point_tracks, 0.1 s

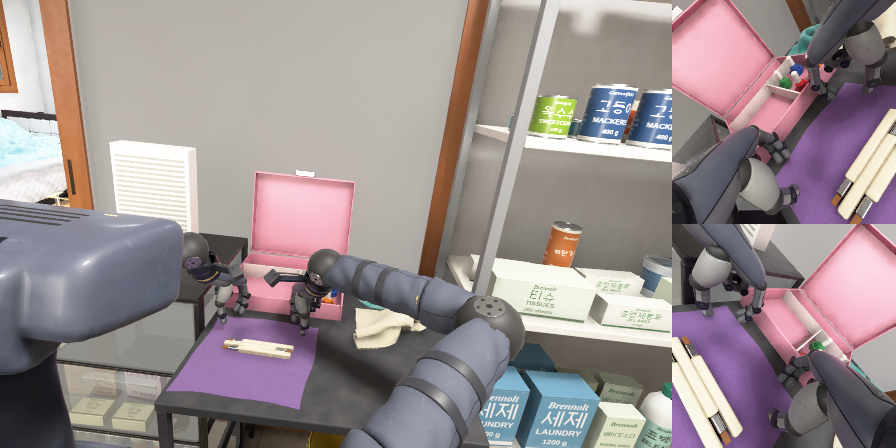R -84 232 873, -9 94 33, -31 -34 89, 38, tips 15 21 125, 23 73 125, 6 73 126, -10 40 66, -22 39 60. L -248 211 883, -9 94 33, -44 26 -86, 38, tips 15 -21 124, 24 -73 125, 7 -74 125, -10 -40 66, -21 -39 60. Base. Camera 545, 9 -94 -33
0: (302.7, 276.1, 0.834)
1: (302.2, 329.0, 0.848)
2: (296.7, 314.9, 0.899)
3: (0.015, 0.021, 0.125)
4: (0.023, 0.073, 0.125)
5: (0.006, 0.073, 0.126)
6: (-0.010, 0.040, 0.066)
7: (-0.022, 0.039, 0.060)
10: (230.6, 266.4, 0.844)
11: (222.2, 317.8, 0.859)
12: (238.7, 306.5, 0.908)
13: (0.015, -0.021, 0.124)
14: (0.024, -0.073, 0.125)
15: (0.007, -0.074, 0.125)
16: (-0.010, -0.040, 0.066)
17: (-0.021, -0.039, 0.060)
base: (0.000, 0.000, 0.000)

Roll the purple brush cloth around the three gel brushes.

0: (302.7, 276.9, 0.835)
1: (302.2, 329.8, 0.849)
2: (296.7, 315.7, 0.900)
3: (0.015, 0.020, 0.125)
5: (0.006, 0.073, 0.125)
7: (-0.021, 0.039, 0.059)
10: (230.3, 267.4, 0.844)
11: (221.9, 318.8, 0.859)
12: (238.4, 307.4, 0.908)
14: (0.024, -0.074, 0.125)
15: (0.006, -0.073, 0.125)
16: (-0.010, -0.040, 0.065)
17: (-0.021, -0.039, 0.059)
